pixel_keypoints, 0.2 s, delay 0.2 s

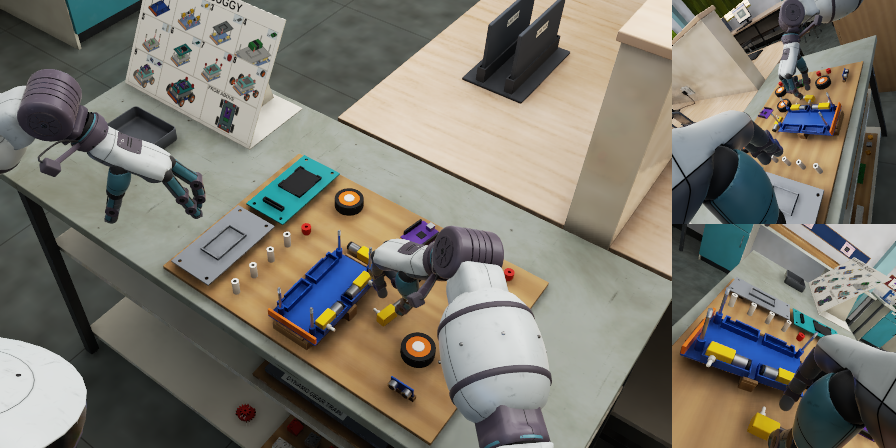R 100 133 1354, -4 66 75, -62 -61 50, 13, tips 21 34 153, 23 81 155, 8 54 93. L -312 -23 1294, 0 69 73, -99 10 -9, 119, tips 21 14 152, 30 -130 154, 6 -130 154. Base. Camera 1905, 0 -69 -72

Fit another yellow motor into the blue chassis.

R562549503563622502549601504t500500500i500500500m500500500 L305401500 B500500500
